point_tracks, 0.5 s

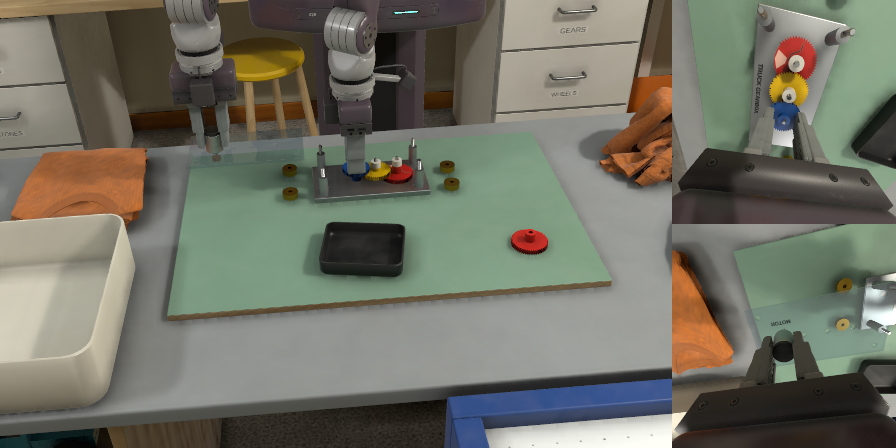R -195 -139 1233, 4 80 60, 100 -8 3, 27. L 32 -105 1276, 5 80 60, 7 59 -80, 28. Base. Camera 1493, -5 -80 -59
0: (200.9, 66.3, 1.162)
1: (197.3, 136.9, 1.233)
2: (226.7, 134.8, 1.234)
10: (351.8, 93.2, 1.204)
11: (355.6, 166.8, 1.257)
12: (352.9, 151.3, 1.295)
base: (0.000, 0.000, 0.000)

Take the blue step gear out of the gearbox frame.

0: (200.9, 65.9, 1.162)
1: (200.0, 136.4, 1.232)
2: (224.1, 134.6, 1.234)
10: (352.0, 92.9, 1.206)
11: (355.0, 163.1, 1.266)
12: (353.5, 154.8, 1.287)
